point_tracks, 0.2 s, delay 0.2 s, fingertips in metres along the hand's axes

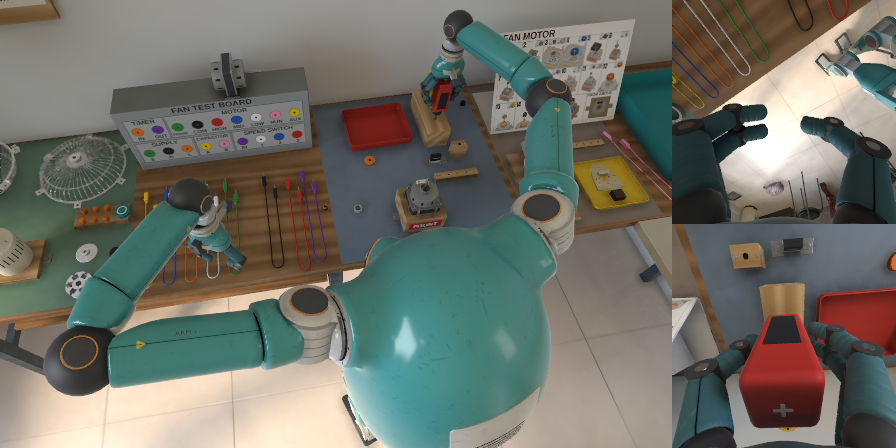R 307 -372 1294, 1 52 86, -99 14 -7, 51, tips 0 -35 145, 12 34 146, -12 34 147. L -251 80 969, 2 53 85, 90 36 -25, 32, tips 0 25 130, 12 -24 131, -12 -24 131. Base. Camera 1068, -1 -52 -85
0: (447.8, 63.0, 1.191)
1: (451.1, 95.3, 1.296)
2: (427.6, 98.2, 1.291)
3 thumb: (0.000, -0.035, 0.145)
4 index: (0.012, 0.034, 0.146)
5 middle: (-0.012, 0.034, 0.147)
10: (206.9, 231.1, 0.867)
11: (231.2, 263.7, 0.962)
12: (211.5, 254.7, 0.975)
13 thumb: (0.000, 0.025, 0.130)
14 index: (0.012, -0.024, 0.131)
15 middle: (-0.012, -0.024, 0.131)
base: (0.000, 0.000, 0.000)

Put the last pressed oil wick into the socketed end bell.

0: (451.9, 46.7, 1.147)
1: (455.0, 81.5, 1.253)
2: (430.7, 84.5, 1.248)
4 index: (0.012, 0.034, 0.147)
10: (207.0, 231.1, 0.867)
11: (231.3, 263.7, 0.962)
12: (211.6, 254.7, 0.975)
13 thumb: (0.000, 0.025, 0.129)
